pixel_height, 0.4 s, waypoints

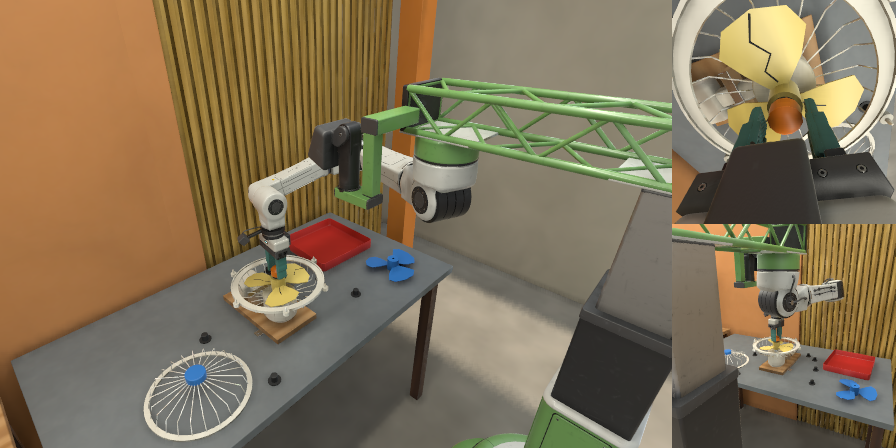R -183 680 964, 0 100 0, 60 0 -80, 47. Base. Camera 873, 0 48 88, 100 1 0

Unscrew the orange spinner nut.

R276269191500601500500 B500500500
